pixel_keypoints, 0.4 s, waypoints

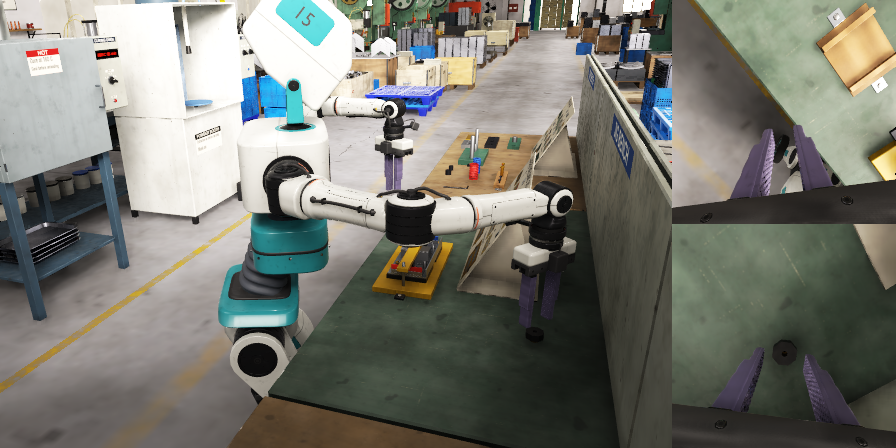R 418 193 1152, 2 93 37, 88 -19 44, 52. L 189 -121 1823, 3 93 36, 64 26 -72, 26. Base. Camera 668, -3 -93 -36

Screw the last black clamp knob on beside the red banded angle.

R702581511684664510708649511 L556390500 B500500500
